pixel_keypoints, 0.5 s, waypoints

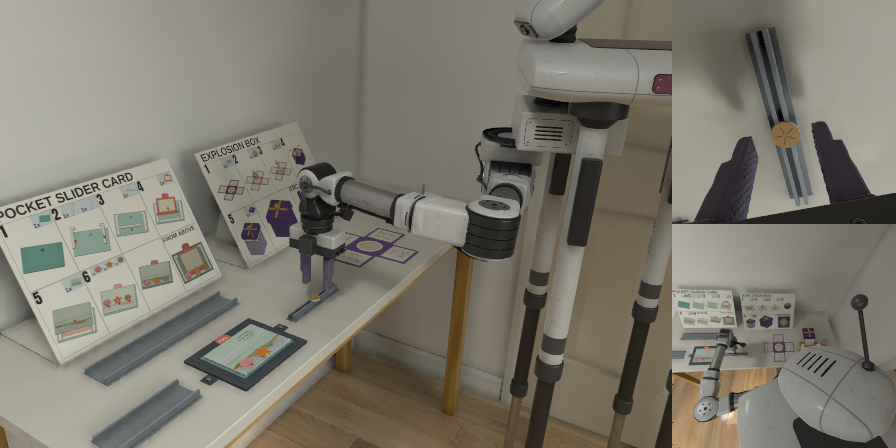R -41 121 1281, -2 93 38, 84 22 -49, 42. Base. Camera 1451, 1 -93 -38

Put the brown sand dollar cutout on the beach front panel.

R477518500467590499488600502 B500500500
